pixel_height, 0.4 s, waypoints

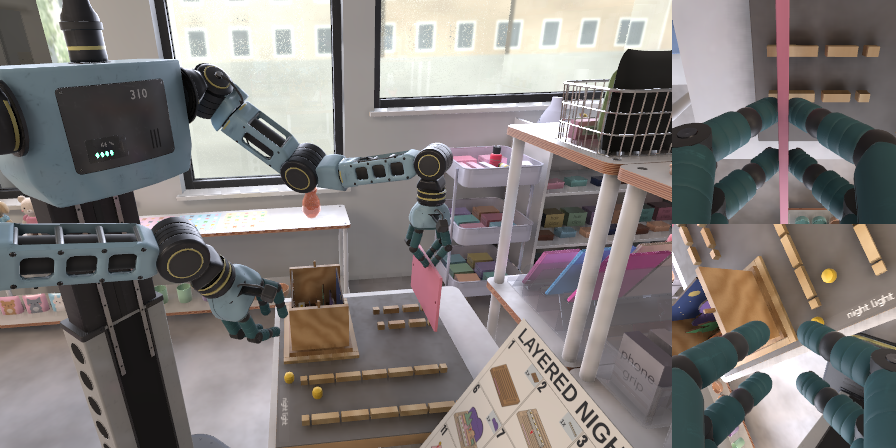R -122 426 594, 40 81 42, -32 56 -77, 16, tips 19 -16 131, 19 16 131, -19 16 131, -19 -16 131. L 193 453 853, 0 100 0, -100 0 -9, 0, tips 19 7 130, 19 -8 130, -19 -8 131, -19 8 130. Base. Camera 637, -1 39 92, 100 2 0

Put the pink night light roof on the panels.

R268319211500500500501t500500500i500499500m500500500r500500500 L418237240506543480500t500476485i500535473m500537471r500464473 B500500500
